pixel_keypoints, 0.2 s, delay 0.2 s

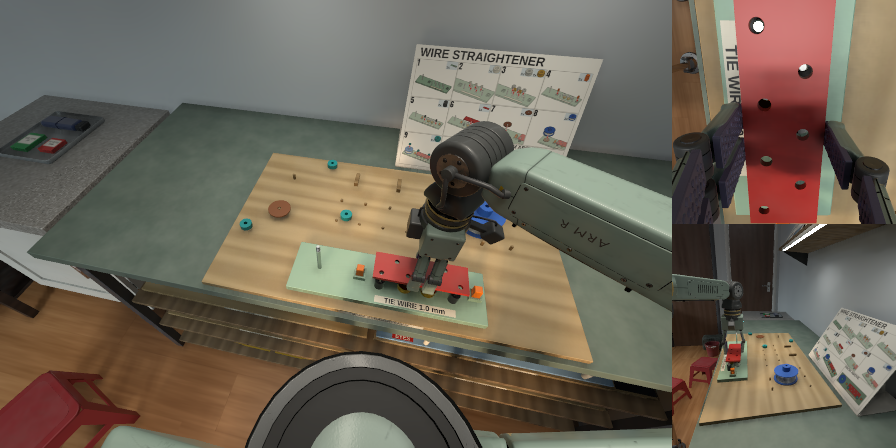R 155 80 536, 0 63 77, 21 -76 62, 56. Base. Camera 1315, 0 -63 -77

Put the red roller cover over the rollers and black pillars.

R601509517583593521584547508 B500500500
